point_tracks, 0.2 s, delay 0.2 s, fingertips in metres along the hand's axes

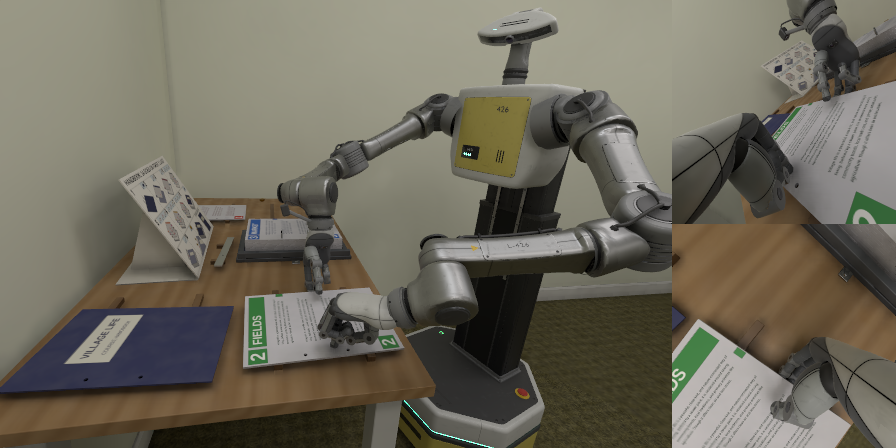R -44 157 772, 15 85 -51, -18 53 83, 24, tips 15 31 134, 26 71 136, 7 71 136, -11 43 71. L -1 220 615, -40 83 39, 86 49 -16, 0, tips 22 -47 87, 19 -51 134, 6 -47 80, -11 -43 72. Base. Camera 1180, 6 -95 -31
0: (310.4, 244.9, 0.833)
1: (317.4, 287.1, 0.754)
2: (314.8, 293.8, 0.790)
3 thumb: (0.015, 0.031, 0.134)
4 index: (0.026, 0.071, 0.136)
5 middle: (0.007, 0.071, 0.136)
6 ring: (-0.011, 0.043, 0.071)
10: (362.5, 293.5, 0.568)
11: (339.3, 344.8, 0.613)
12: (330.0, 339.0, 0.616)
13 thumb: (0.022, -0.047, 0.087)
14 index: (0.019, -0.051, 0.134)
15 middle: (0.006, -0.047, 0.080)
16 ring: (-0.011, -0.043, 0.072)
base: (0.000, 0.000, 0.000)

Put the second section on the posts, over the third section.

0: (310.4, 245.5, 0.833)
1: (317.7, 284.9, 0.747)
2: (315.7, 292.3, 0.774)
3 thumb: (0.017, 0.037, 0.134)
4 index: (0.026, 0.069, 0.136)
5 middle: (0.007, 0.069, 0.135)
6 ring: (-0.011, 0.044, 0.071)
10: (362.3, 293.3, 0.568)
11: (339.6, 344.8, 0.614)
12: (330.3, 339.0, 0.617)
13 thumb: (0.022, -0.048, 0.086)
14 index: (0.018, -0.054, 0.135)
15 middle: (0.006, -0.046, 0.081)
16 ring: (-0.011, -0.043, 0.071)
